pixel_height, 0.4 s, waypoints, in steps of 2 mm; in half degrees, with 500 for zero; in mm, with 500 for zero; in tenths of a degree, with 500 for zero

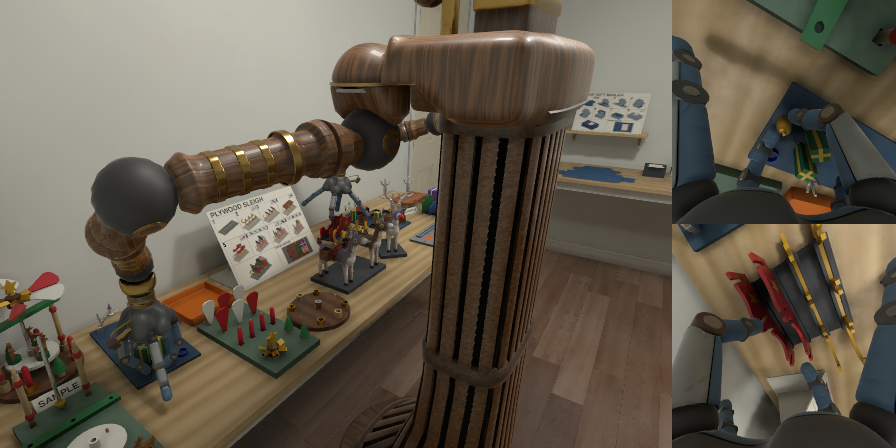R -15 595 1712, -11 99 8, -21 5 -98, 86, tips 0 -53 179, 146 0 157, 0 52 179, -146 0 157. L -463 682 820, 0 100 0, -84 0 -54, 25, tips 0 22 179, 140 0 163, 0 -22 179, -145 0 158. Base. Camera 711, -1 35 93, 100 2 0

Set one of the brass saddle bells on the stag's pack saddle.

R334212058500500500501i500500500m500500500r500500500 L155364015500500500479t500494500i506500494m500506500r500500500 B500500500
